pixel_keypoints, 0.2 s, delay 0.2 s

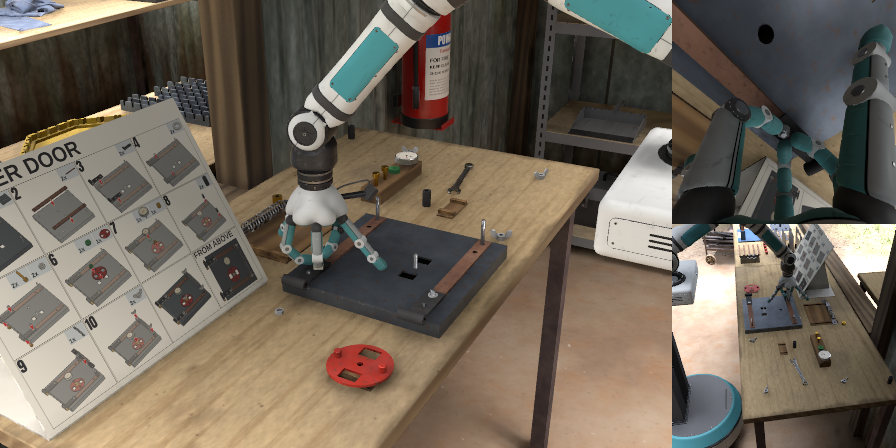R -30 67 1368, 3 90 44, -59 37 -72, 17, tips 0 -16 133, 108 -35 134, 9 13 133, -9 13 133, -112 -36 130. Base. Camera 704, -3 -90 -44

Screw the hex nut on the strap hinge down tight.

R479463500483548501482562499t500500500i505499495m500500500r500500500l500500500 B500500500
